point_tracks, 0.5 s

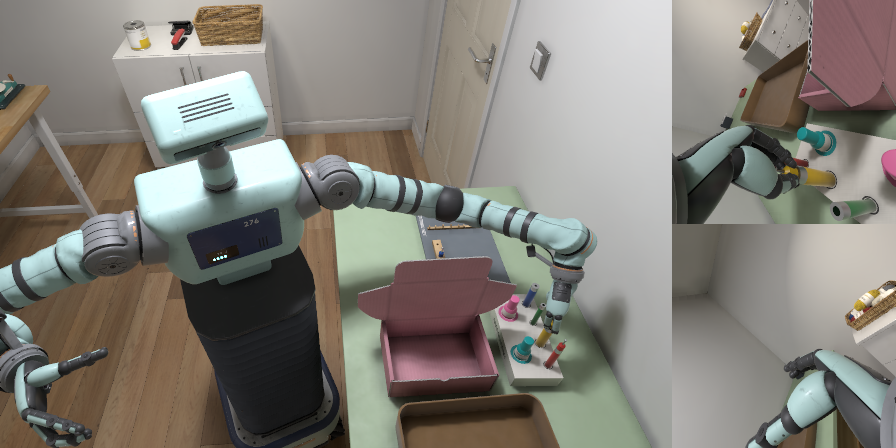R -312 211 550, 99 -15 -2, 10 73 -68, 81, tips 13 -10 103, 18 89 104, 3 90 105. L 488 224 982, 21 71 67, 39 -69 61, 5, tips 11 -31 104, 19 -47 104, 5 -49 104. Base. Camera 1804, -2 -70 -72
0: (-3.7, 403.5, 0.551)
1: (99.3, 352.5, 0.584)
2: (76.9, 431.3, 0.516)
3: (0.013, -0.010, 0.103)
4: (0.018, 0.089, 0.104)
5: (0.003, 0.090, 0.105)
10: (557.5, 289.6, 0.902)
11: (550.9, 317.2, 0.990)
12: (550.0, 326.4, 0.974)
13: (0.011, -0.031, 0.104)
14: (0.019, -0.047, 0.104)
15: (0.005, -0.049, 0.104)
base: (0.000, 0.000, 0.000)

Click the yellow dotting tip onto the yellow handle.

0: (-1.4, 403.9, 0.551)
1: (101.7, 352.9, 0.583)
2: (79.6, 431.8, 0.515)
10: (559.4, 288.7, 0.899)
11: (552.2, 317.1, 0.986)
12: (551.5, 324.5, 0.974)
13: (0.015, -0.051, 0.095)
14: (0.018, -0.039, 0.101)
15: (0.005, -0.040, 0.100)
